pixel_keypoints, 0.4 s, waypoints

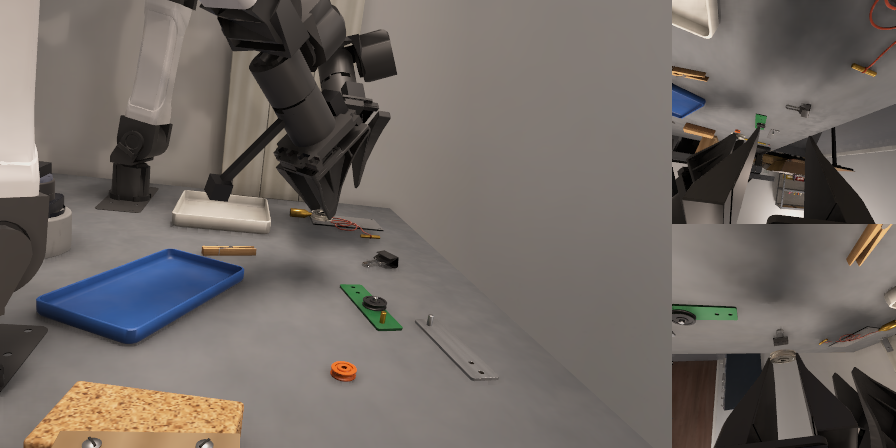R -19 -21 663, 39 65 65, -67 -28 69, 27. L 6 -70 804, 13 92 -38, 91 4 41, 53. Camera 993, 14 -96 -24

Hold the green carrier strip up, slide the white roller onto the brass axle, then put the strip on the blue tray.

R441310361500449375475437376 L500361416532470404484465408
